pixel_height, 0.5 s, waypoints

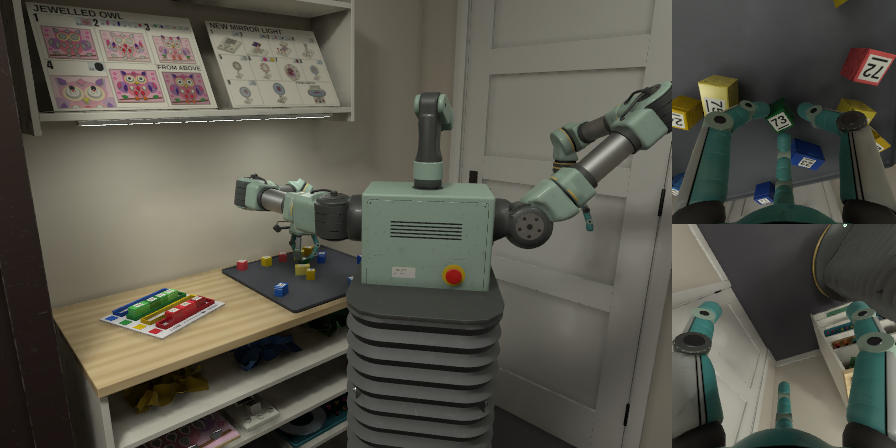R 622 346 1301, 0 100 0, -98 0 19, 142, tips 0 -82 147, 71 41 147, -71 41 147. L -124 544 1631, 0 100 0, -73 0 68, 38, tips 0 26 147, 23 -14 147, -24 -14 147. Base. Camera 584, 0 25 97, 100 1 0

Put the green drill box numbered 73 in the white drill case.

R557224238500500500500 L302258033500500500472t500487496i485509495m514508495
